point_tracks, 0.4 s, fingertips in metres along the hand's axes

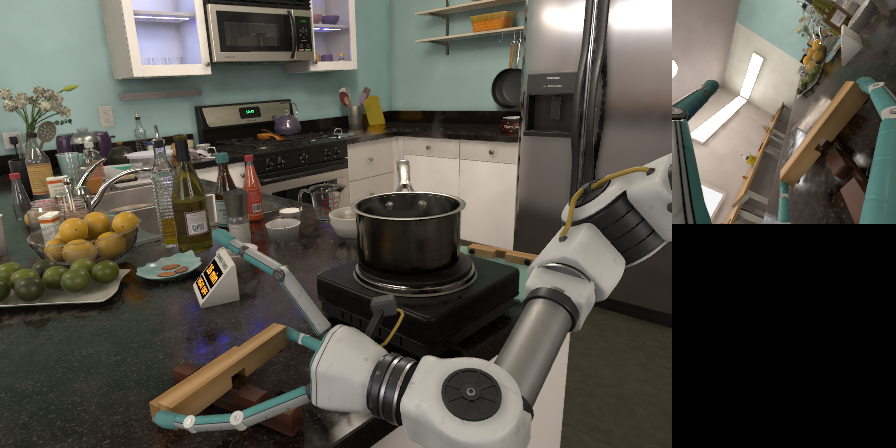R -129 115 557, -84 -16 51, 0 95 31, 175, tips 0 -108 192, 101 58 189, -99 57 190. Base. Camera 371, -5 -96 -28
0: (308.0, 354.9, 0.496)
1: (216.4, 243.9, 0.527)
2: (229.1, 394.3, 0.587)
3 thumb: (0.000, -0.108, 0.192)
4 index: (0.101, 0.058, 0.189)
5 middle: (-0.099, 0.057, 0.190)
base: (0.000, 0.000, 0.000)

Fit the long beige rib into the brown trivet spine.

0: (309.8, 369.5, 0.500)
1: (217.9, 258.9, 0.530)
2: (230.4, 407.0, 0.590)
3 thumb: (0.000, -0.108, 0.193)
4 index: (0.046, 0.050, 0.203)
5 middle: (-0.045, 0.051, 0.203)
